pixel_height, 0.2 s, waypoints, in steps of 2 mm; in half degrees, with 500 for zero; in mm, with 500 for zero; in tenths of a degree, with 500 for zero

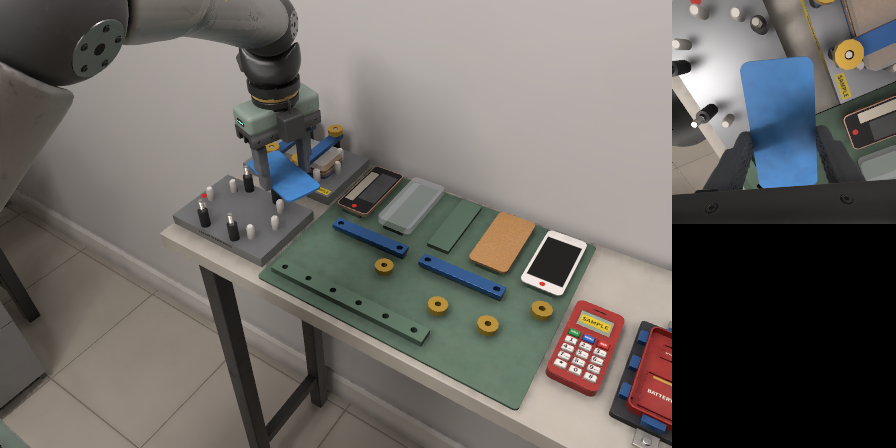R -93 484 672, 1 100 0, 81 0 59, 57. Base. Camera 1439, -2 66 75, 100 4 0

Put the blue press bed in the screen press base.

R252174473501472501492 B500500500
